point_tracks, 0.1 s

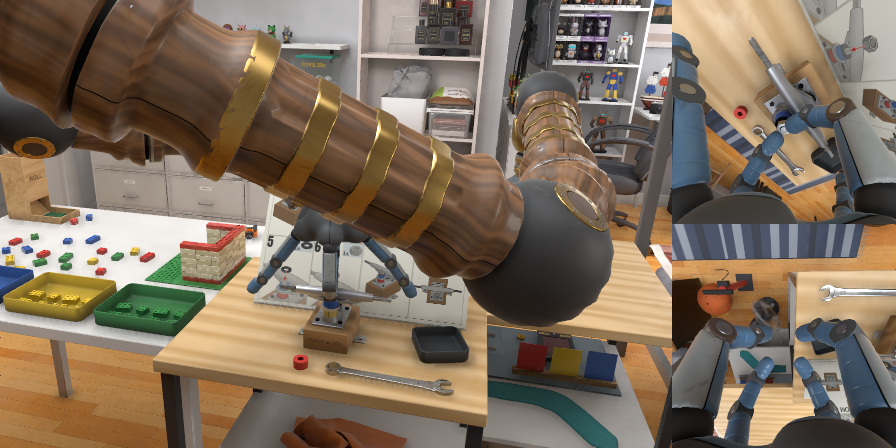R 278 101 866, -2 94 34, -51 -30 81, 50, tips 0 -35 179, 35 0 178, 0 35 178, -35 0 178. L -8 121 993, -1 94 33, 5 -33 94, 11, tips 0 16 163, 136 0 166, 0 -15 163, -136 0 165. Base. Camera 543, 2 -94 -34
0: (528.8, 214.7, 0.826)
1: (536.5, 299.0, 0.838)
2: (501.3, 280.8, 0.894)
3: (0.000, -0.035, 0.179)
4: (0.035, 0.000, 0.178)
5: (0.000, 0.035, 0.178)
6: (-0.035, 0.000, 0.178)
10: (330.9, 227.9, 0.953)
11: (330.7, 289.0, 1.008)
12: (329.7, 296.9, 0.979)
13: (0.000, 0.016, 0.163)
14: (0.136, 0.000, 0.166)
15: (0.000, -0.015, 0.163)
16: (-0.136, 0.000, 0.165)
base: (0.000, 0.000, 0.000)

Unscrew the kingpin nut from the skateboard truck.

0: (528.6, 214.9, 0.826)
1: (536.4, 299.2, 0.838)
2: (500.9, 281.0, 0.895)
4: (0.035, 0.000, 0.179)
5: (0.000, 0.035, 0.179)
6: (-0.035, 0.000, 0.179)
10: (330.4, 228.5, 0.953)
11: (327.6, 290.8, 1.002)
12: (331.7, 295.7, 0.985)
13: (0.000, 0.013, 0.161)
15: (0.000, -0.011, 0.160)
16: (-0.130, 0.000, 0.170)
